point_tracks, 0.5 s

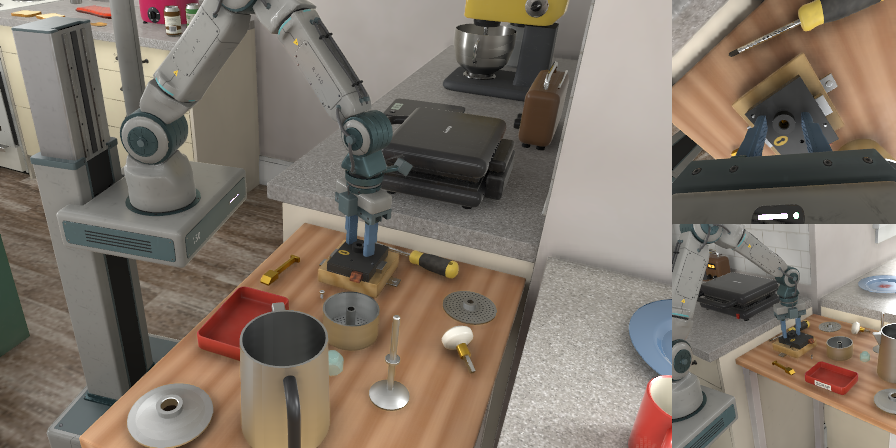R 46 37 1137, -3 87 49, 58 42 -70, 44. Base. Camera 1493, 3 -87 -49
0: (362.6, 186.0, 1.077)
1: (349.2, 235.2, 1.159)
2: (369.5, 249.7, 1.114)
base: (0.000, 0.000, 0.000)

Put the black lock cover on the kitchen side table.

0: (362.6, 185.5, 1.077)
1: (356.1, 239.6, 1.143)
2: (362.5, 244.2, 1.129)
